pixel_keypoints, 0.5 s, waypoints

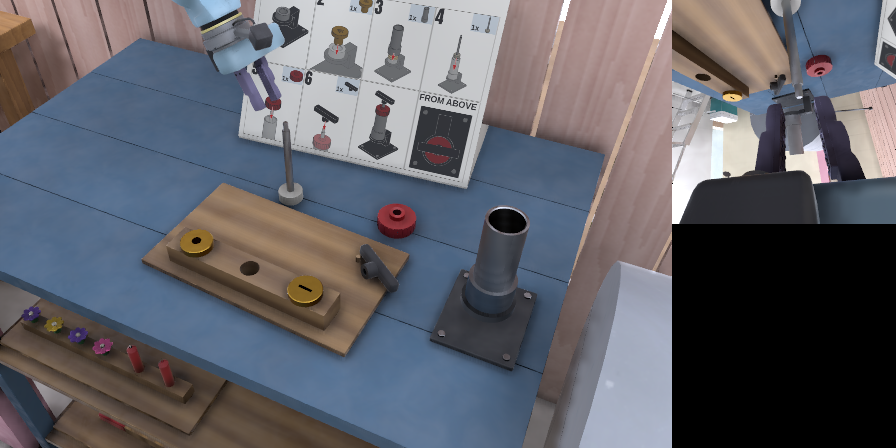R -111 -180 917, 41 84 37, 61 -55 58, 24. Camera 1483, -1 -72 -69

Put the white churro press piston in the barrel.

R404252523432374522451354521
